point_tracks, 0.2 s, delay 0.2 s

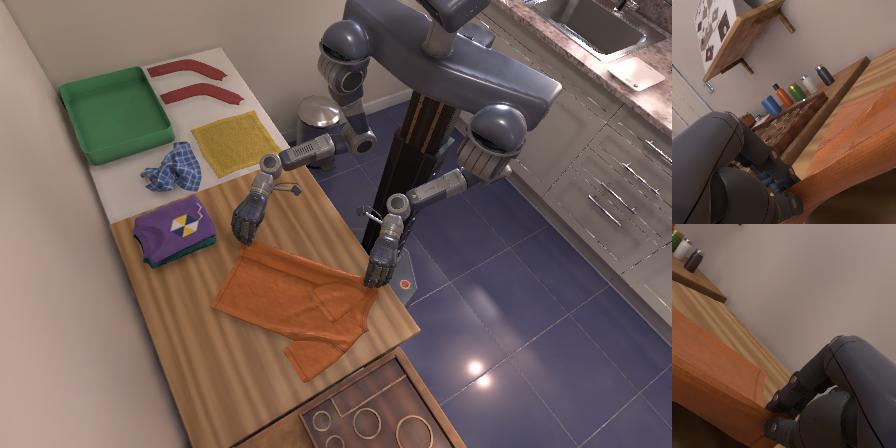R -262 50 1230, -26 90 35, -19 31 -93, 0, tips 15 38 125, 21 51 126, 6 50 126, -12 47 122, -27 49 109. L 95 167 1194, -27 90 35, 19 -31 93, 0, tips 15 -38 125, 21 -53 126, 6 -53 127, -12 -47 122, -27 -49 109. Base. Camera 1945, 10 -54 -84
0: (255.4, 203.0, 1.187)
1: (248.9, 238.5, 1.239)
2: (246.3, 240.9, 1.220)
3: (0.015, 0.038, 0.125)
4: (0.021, 0.051, 0.126)
5: (0.006, 0.050, 0.126)
6: (-0.012, 0.047, 0.122)
7: (-0.027, 0.049, 0.109)
10: (380.4, 244.2, 1.151)
11: (368.2, 279.0, 1.203)
12: (367.4, 282.0, 1.184)
13: (0.015, -0.038, 0.125)
14: (0.021, -0.053, 0.126)
15: (0.006, -0.053, 0.127)
16: (-0.012, -0.047, 0.122)
17: (-0.027, -0.049, 0.109)
base: (0.000, 0.000, 0.000)

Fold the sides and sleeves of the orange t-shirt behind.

0: (258.1, 200.9, 1.211)
1: (251.6, 236.0, 1.262)
2: (249.1, 238.2, 1.243)
3: (0.020, 0.073, 0.107)
4: (0.019, 0.030, 0.116)
5: (0.005, 0.039, 0.120)
6: (-0.012, 0.048, 0.122)
7: (-0.027, 0.050, 0.109)
10: (380.7, 241.1, 1.177)
11: (368.7, 275.7, 1.227)
12: (367.9, 278.5, 1.208)
13: (0.019, -0.075, 0.107)
14: (0.019, -0.030, 0.116)
15: (0.005, -0.041, 0.120)
16: (-0.012, -0.048, 0.122)
17: (-0.028, -0.049, 0.109)
